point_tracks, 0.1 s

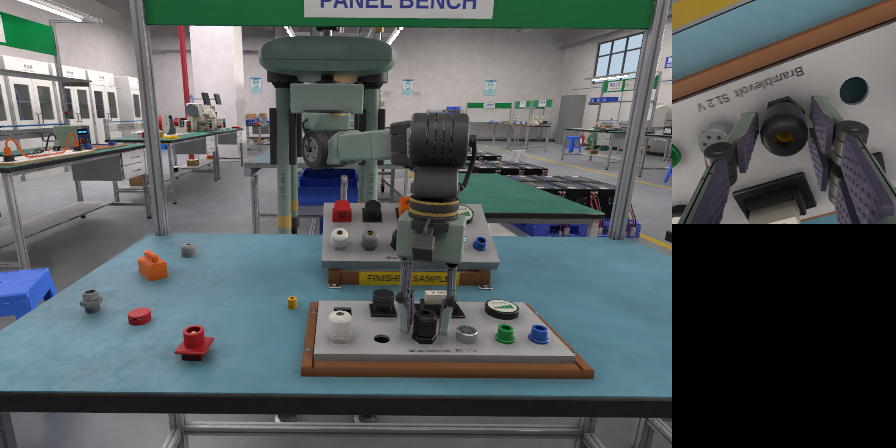R 126 132 591, -1 97 26, -94 -10 33, 39. Base. Camera 336, 1 -97 -26
0: (430.4, 235.2, 0.560)
1: (445.9, 320.6, 0.581)
2: (403.9, 313.4, 0.600)
base: (0.000, 0.000, 0.000)

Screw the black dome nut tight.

0: (430.1, 235.5, 0.560)
1: (444.9, 316.3, 0.594)
2: (404.3, 318.2, 0.588)
